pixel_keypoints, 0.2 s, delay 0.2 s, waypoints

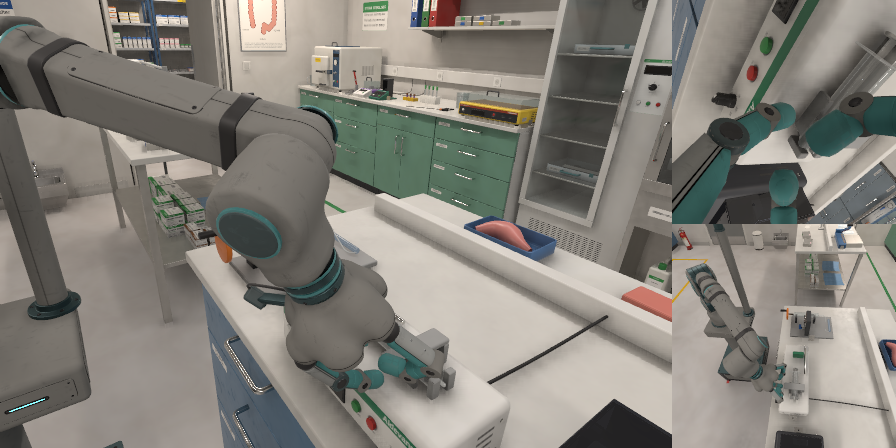R 46 184 506, 36 72 60, 75 -60 27, 19, tips 0 0 179, 25 14 132, -25 14 132. Camera 1400, 2 -91 -41

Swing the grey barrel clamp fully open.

R522628531543728527563699524i500500500m501500500
